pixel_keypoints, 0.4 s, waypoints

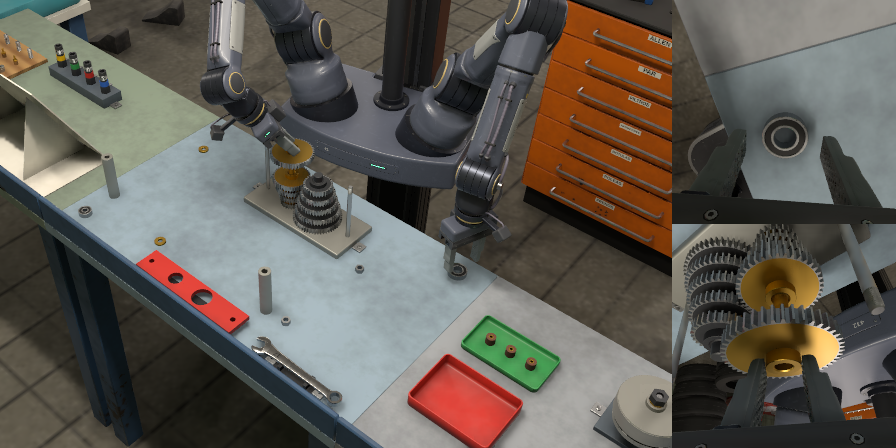R -97 -170 1751, 56 45 70, -33 -65 68, 28. L 263 75 1703, -3 73 68, -87 32 -38, 58. Base. Camera 1246, 3 -73 -68

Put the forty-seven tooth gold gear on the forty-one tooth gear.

R418337501455386506452377496 L631490502608563502638544502 B500500500
